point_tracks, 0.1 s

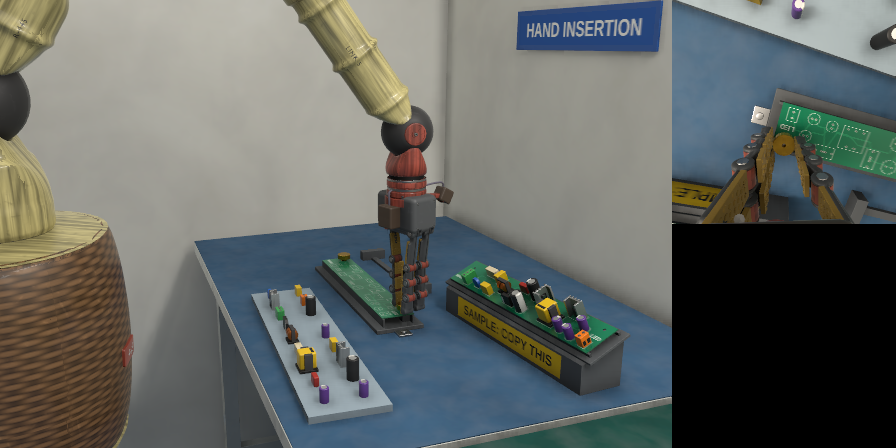R 116 122 1174, 2 97 25, -59 -19 79, 24. Base. Camera 466, -2 -97 -25
0: (405.1, 226.8, 1.144)
1: (413.2, 299.8, 1.157)
2: (395.9, 292.6, 1.191)
base: (0.000, 0.000, 0.000)

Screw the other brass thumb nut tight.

0: (404.6, 227.3, 1.144)
1: (414.1, 301.2, 1.153)
2: (393.0, 292.1, 1.196)
